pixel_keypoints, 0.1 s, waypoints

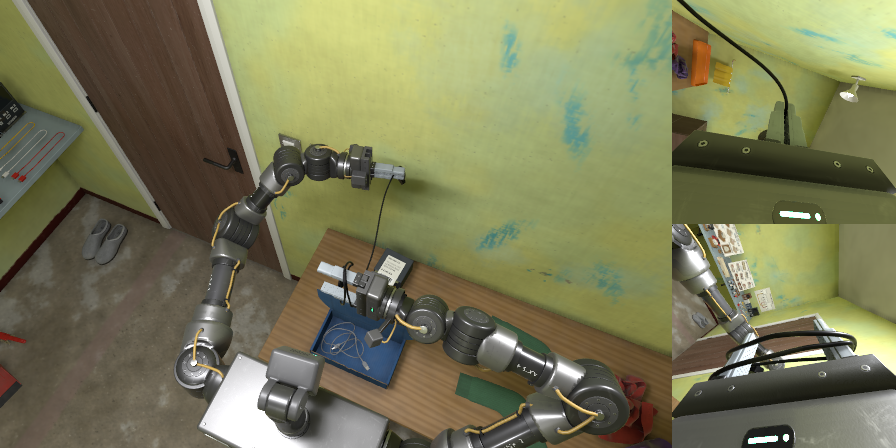R -19 108 967, -91 -33 26, -5 -53 -85, 79. L 158 -126 1221, 97 15 -19, -6 -61 -79, 3. Base. Camera 1793, -5 -52 -85

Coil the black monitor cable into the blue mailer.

R547615521493599521490565518 L514398457564398457563404454 B500500500
